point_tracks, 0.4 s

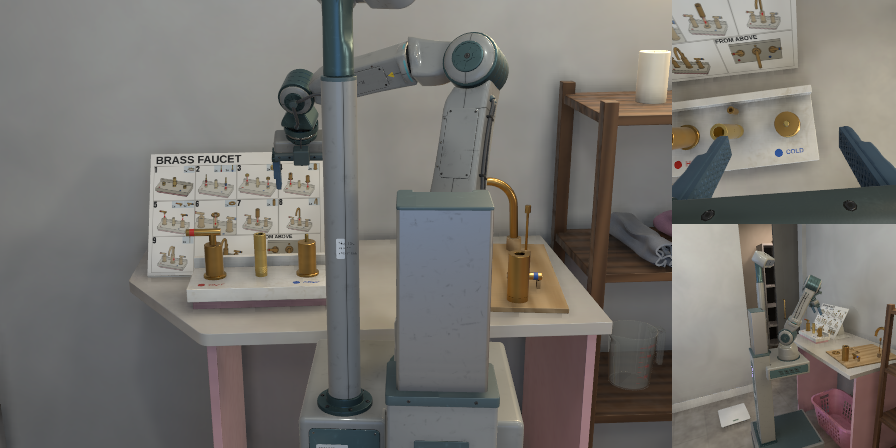R -67 -88 1790, 2 75 66, 100 -1 -2, 94. Base. Camera 706, -2 -96 -29
0: (300.6, 134.7, 1.711)
1: (276.0, 181.5, 1.791)
2: (330.3, 181.1, 1.789)
base: (0.000, 0.000, 0.000)

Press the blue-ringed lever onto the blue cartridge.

0: (352.9, 132.0, 1.718)
1: (326.6, 181.4, 1.792)
2: (380.9, 180.9, 1.788)
